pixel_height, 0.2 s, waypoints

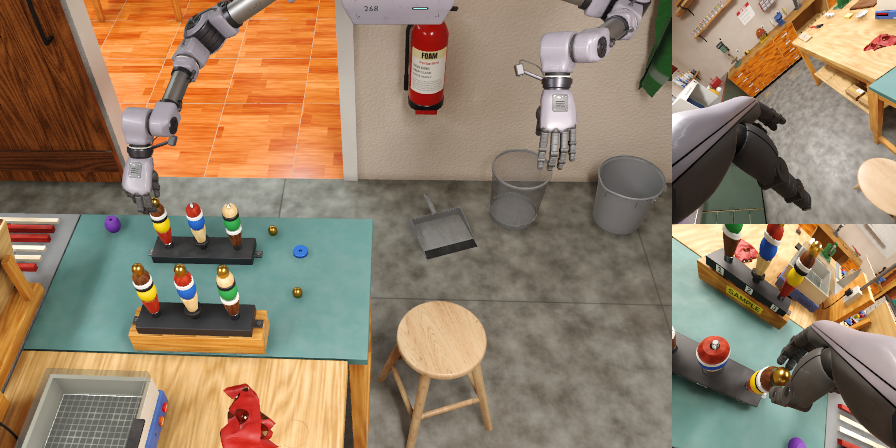R -543 1266 1273, 1 99 17, -16 17 -97, 34, tips 15 22 124, 23 71 126, 5 71 126, -11 40 66, -27 37 59. L 427 1048 1187, 0 100 0, 8 0 100, 96, tips 15 12 123, 26 -105 124, 5 -106 125, -16 -106 122, -40 -102 103. Base. Camera 1482, -3 73 68, 100 5 0

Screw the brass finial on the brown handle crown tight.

R153200216499452499500t499500500i500500500m500501500r500500500l500500500 L541147433 B500500500
